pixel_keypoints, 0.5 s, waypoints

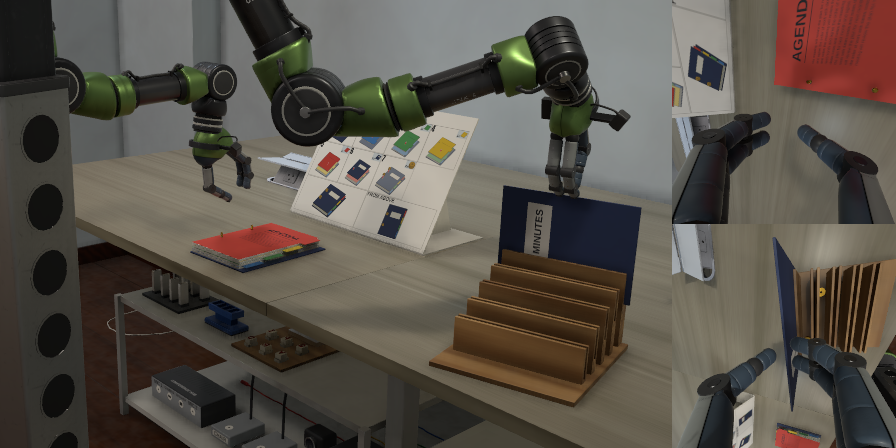R 357 -61 1373, 9 90 44, -56 41 -72, 16, tips 0 -17 145, 12 15 147, -12 16 147. L -214 -75 1901, 34 74 58, -63 64 -44, 29, tips 0 24 145, 12 -23 147, -12 -23 147. Base. Camera 565, 2 -96 -28

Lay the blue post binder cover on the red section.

R732353505734457504727469506t500500500i500500500m500500500 L374378500389457499407433501t500500500i500501500m500501500 B500500501
